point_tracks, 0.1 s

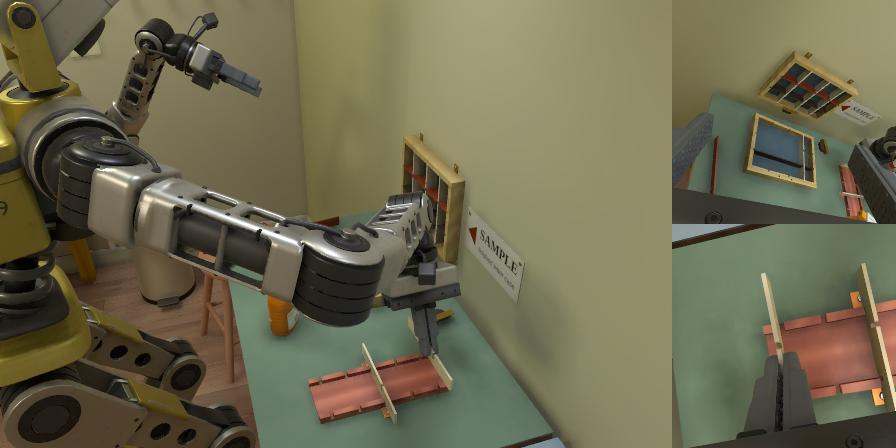R 143 189 844, 16 98 11, -95 18 -24, 2. L -163 -273 1090, 90 41 14, 10 12 -99, 110. Base. Camera 666, -3 -85 -52
0: (416.3, 269.6, 0.831)
1: (434.0, 343.4, 0.847)
2: (421.0, 346.8, 0.841)
10: (196.8, 58.6, 1.073)
11: (251.5, 81.5, 1.025)
12: (254.5, 90.0, 1.154)
base: (0.000, 0.000, 0.000)

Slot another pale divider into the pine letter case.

0: (407.9, 256.3, 0.844)
1: (427.8, 328.0, 0.862)
2: (416.8, 331.8, 0.855)
10: (196.8, 58.6, 1.073)
11: (251.5, 81.5, 1.025)
12: (254.5, 90.1, 1.154)
